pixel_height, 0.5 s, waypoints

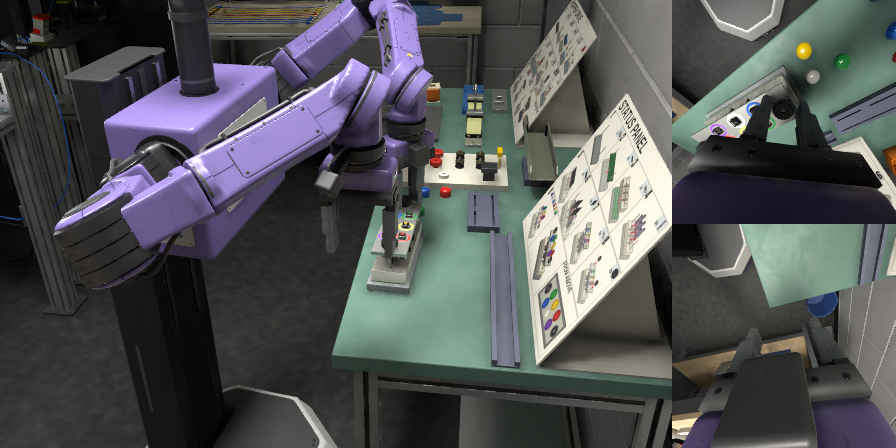R 13 491 816, 0 100 0, 97 0 -25, 70. L 101 581 1122, 0 100 0, 83 0 56, 36. Camera 672, -2 49 87, 100 4 0

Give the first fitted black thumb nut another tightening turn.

R360242182 L404196092500576500486
